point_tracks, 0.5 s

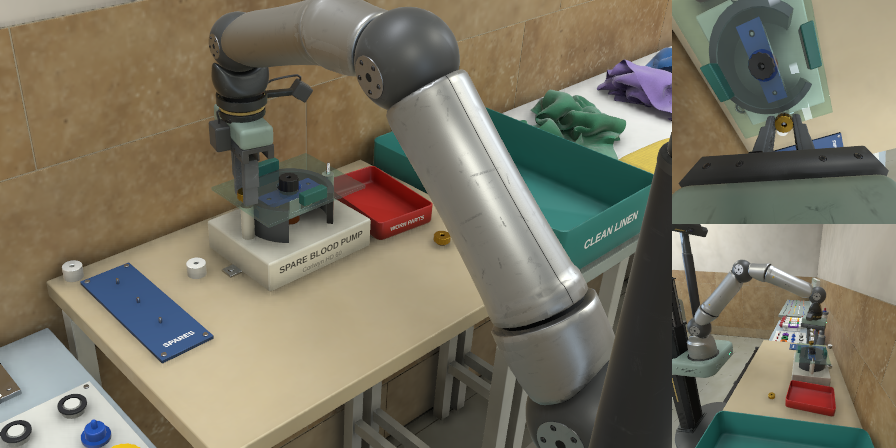R -130 -48 1202, -1 86 51, 45 46 -76, 24. Camera 710, 1 -86 -52
0: (241.4, 113.6, 1.140)
1: (239.8, 183.7, 1.219)
2: (250.9, 196.8, 1.185)

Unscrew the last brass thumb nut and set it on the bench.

0: (241.2, 113.7, 1.140)
1: (238.3, 190.1, 1.202)
2: (252.1, 190.3, 1.202)
